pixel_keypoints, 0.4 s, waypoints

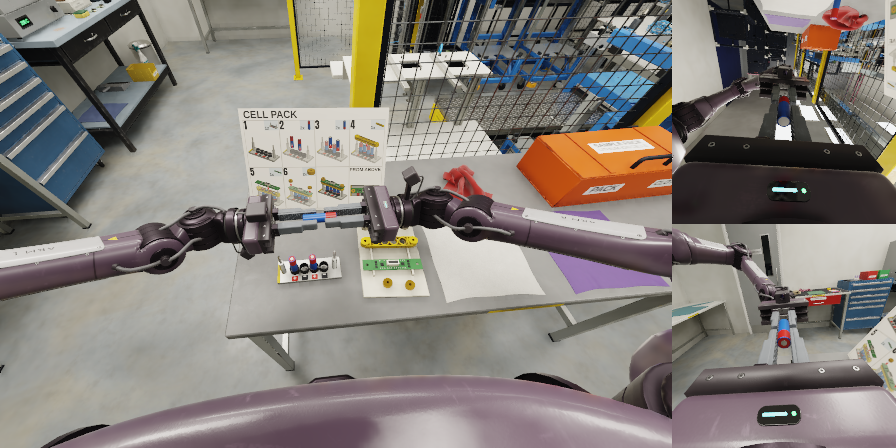R -11 -13 491, -99 8 -6, -11 -79 60, 17. L -49 -9 489, 99 -9 6, -11 -79 60, 18. Base. Head -6 53. Camera 624, 0 -60 -80

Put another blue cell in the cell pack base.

R553481500496507486493472514 L412500500474486490475498510 B500500500
